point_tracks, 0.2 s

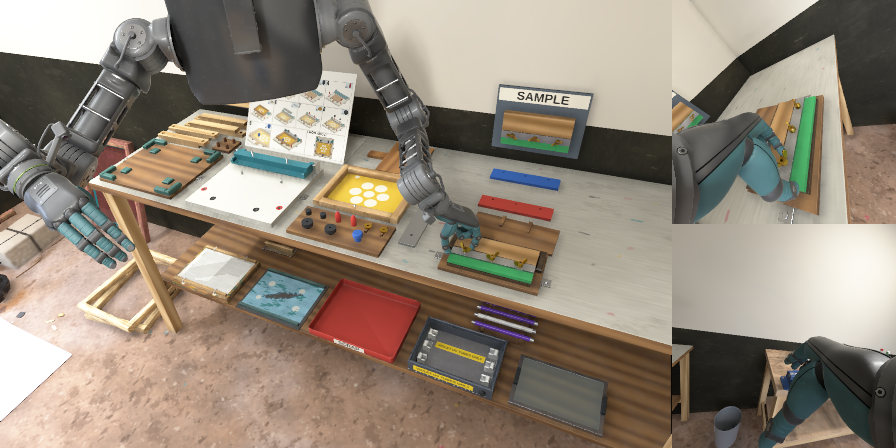R -329 23 734, 59 65 48, 49 18 -85, 96, tips 15 -12 123, 21 106 124, 4 106 125, -13 107 122. L 306 59 1191, 9 79 61, -99 15 -5, 28, tips 15 -17 124, 15 -77 126, 6 -44 74, -10 -40 66. Base. Camera 869, -9 -78 -62
0: (49.5, 184.3, 0.676)
1: (114.8, 231.0, 0.783)
2: (123.0, 246.8, 0.684)
3: (0.015, -0.012, 0.123)
4: (0.021, 0.106, 0.124)
5: (0.004, 0.106, 0.125)
6: (-0.013, 0.107, 0.122)
10: (462.3, 207.5, 1.118)
11: (449.5, 248.3, 1.190)
12: (468.3, 245.4, 1.192)
13: (0.015, -0.017, 0.124)
14: (0.015, -0.077, 0.126)
15: (0.006, -0.044, 0.074)
16: (-0.010, -0.040, 0.066)
base: (0.000, 0.000, 0.000)

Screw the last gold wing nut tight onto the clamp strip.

0: (49.3, 184.3, 0.676)
1: (114.7, 231.0, 0.783)
2: (122.9, 246.8, 0.684)
10: (456.4, 210.4, 1.112)
11: (444.0, 251.3, 1.183)
12: (462.8, 248.3, 1.186)
14: (0.015, -0.077, 0.125)
